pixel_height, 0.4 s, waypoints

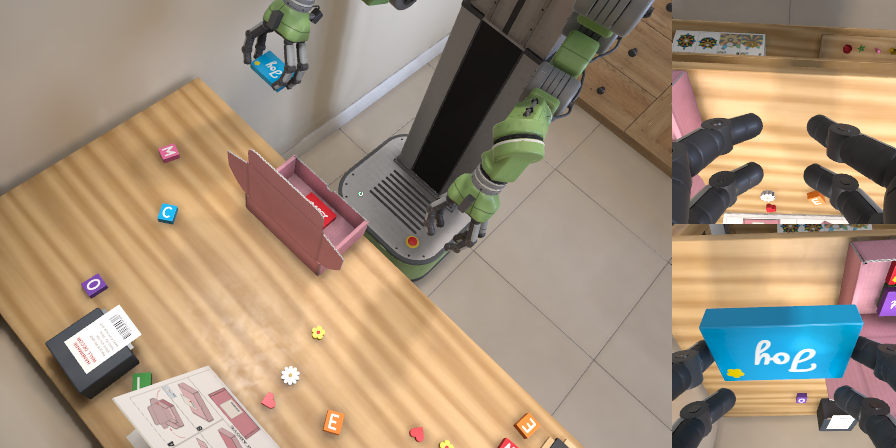R -27 887 792, -31 90 -32, 70 0 -71, 82, tips 19 -50 146, 18 49 146, -18 42 146, -18 -42 147. L 340 949 470, -22 95 -22, 72 0 -70, 28, tips 18 22 147, 18 -22 146, -18 -22 146, -18 22 146. Base. Camera 1140, 11 89 45, 99 -13 0

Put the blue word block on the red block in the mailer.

R299142169502499498484t500502500i500497500m500500500r500500500 L444233190500500500501t500500500i500500500m500500500r500500500 B500500500
